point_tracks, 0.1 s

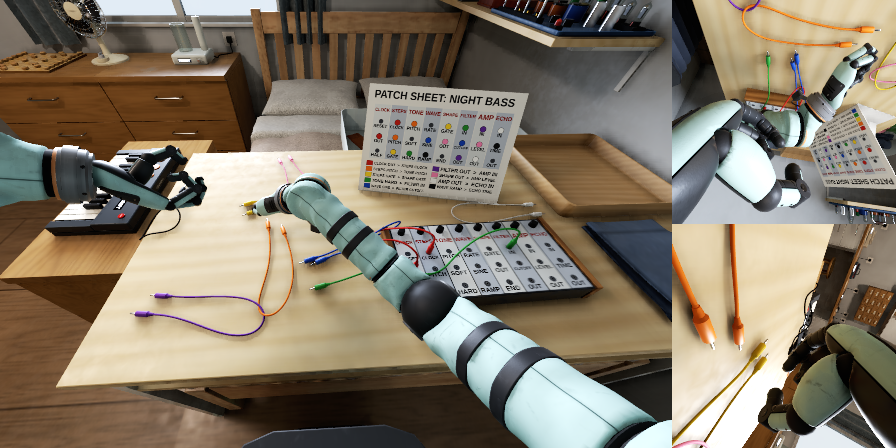R -164 -53 646, -13 -21 97, -97 25 -8, 12, tips 15 22 90, 14 57 91, 5 36 62. L -213 -86 379, 59 -61 53, -51 -79 -35, 12, tips 15 -22 90, 14 -57 92, 6 -37 62. Base. Head -3 38. Camera 1318, 1 -67 -74
0: (265.1, 210.0, 0.530)
1: (277.7, 201.2, 0.647)
2: (265.6, 204.2, 0.645)
3: (0.015, 0.022, 0.090)
4: (0.014, 0.057, 0.091)
5: (0.005, 0.036, 0.062)
10: (111.5, 213.3, 0.315)
11: (187.5, 157.2, 0.373)
12: (202.5, 175.6, 0.385)
13: (0.015, -0.022, 0.090)
14: (0.014, -0.057, 0.092)
15: (0.006, -0.037, 0.062)
base: (0.000, 0.000, 0.000)
head: (-0.047, 0.655)

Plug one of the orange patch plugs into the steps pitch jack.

0: (272.6, 210.5, 0.537)
1: (282.9, 211.7, 0.658)
2: (270.9, 215.0, 0.654)
3: (0.015, 0.021, 0.091)
4: (0.015, 0.057, 0.091)
5: (0.005, 0.037, 0.061)
10: (111.4, 212.9, 0.315)
11: (187.6, 156.9, 0.373)
12: (202.4, 175.2, 0.384)
13: (0.015, -0.022, 0.091)
14: (0.015, -0.058, 0.091)
15: (0.006, -0.037, 0.061)
head: (-0.045, 0.655)
